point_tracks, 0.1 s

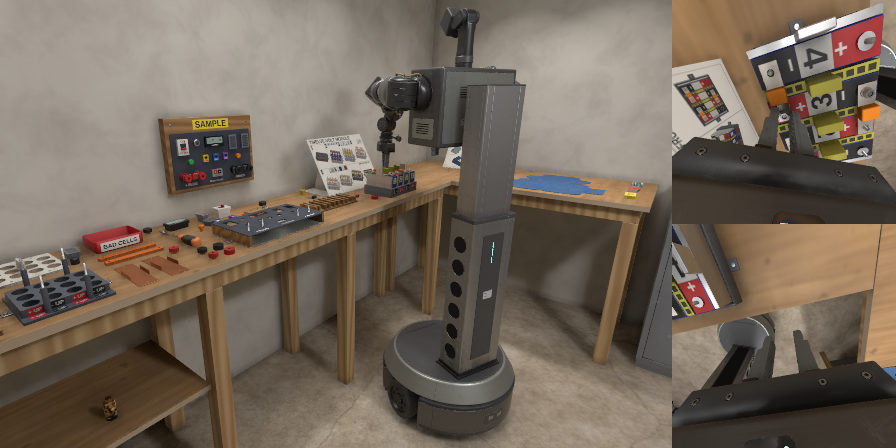R 517 -369 2111, 0 95 30, 64 -23 73, 27. L 256 -302 2097, 1 95 30, 34 28 -90, 14. Base. Camera 1321, 0 -95 -30
0: (435.7, 128.7, 2.075)
1: (432.0, 152.7, 2.094)
2: (436.1, 151.8, 2.128)
10: (385.1, 141.2, 2.061)
11: (385.9, 165.2, 2.082)
12: (382.9, 164.2, 2.112)
base: (0.000, 0.000, 0.000)

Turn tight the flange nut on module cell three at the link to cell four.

0: (435.7, 128.7, 2.075)
1: (432.0, 152.7, 2.094)
2: (436.2, 151.8, 2.129)
10: (385.2, 141.0, 2.060)
11: (386.6, 165.2, 2.076)
12: (382.4, 163.9, 2.116)
